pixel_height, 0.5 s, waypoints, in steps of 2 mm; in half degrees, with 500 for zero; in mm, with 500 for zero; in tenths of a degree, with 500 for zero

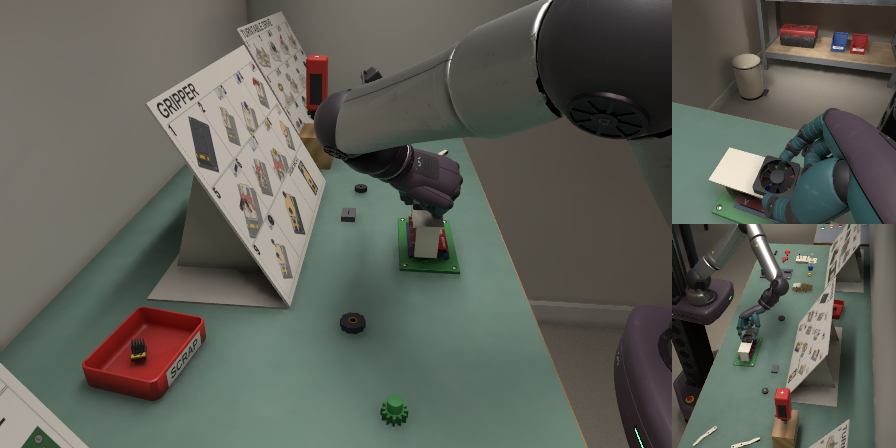R 141 326 709, 6 79 61, 100 -2 -8, 21, tips 15 22 124, 14 71 125, 7 45 63, -10 42 56, -22 41 51. Base. Camera 1259, 0 46 89, 100 -1 0

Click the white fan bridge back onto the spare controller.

R426200465500500500485t500516496i502484497m500500500r500500500l501499500 B500500500
